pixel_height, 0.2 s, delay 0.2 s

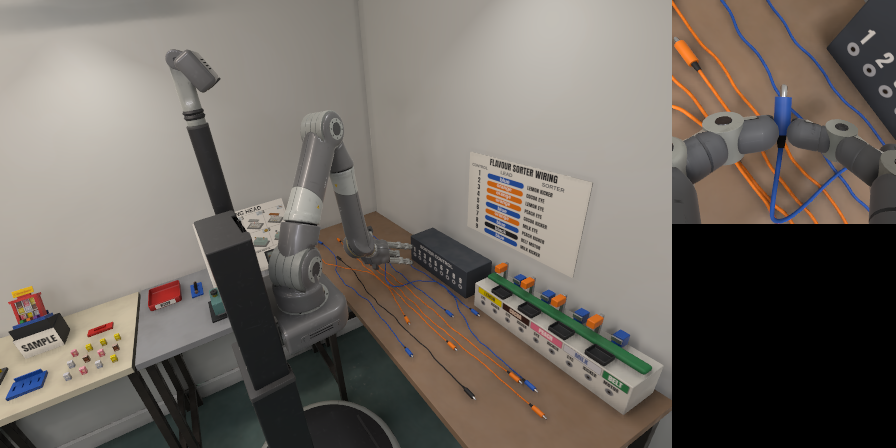R 95 789 1190, 36 69 63, 93 -26 -25, 5, tips 0 -16 158, 30 107 171, 0 12 160, -30 95 176. Base. Camera 882, -6 45 89, 99 14 0

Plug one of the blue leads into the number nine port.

R385258092500500500495t500504498i500496502m500494497r500505498 B500500500
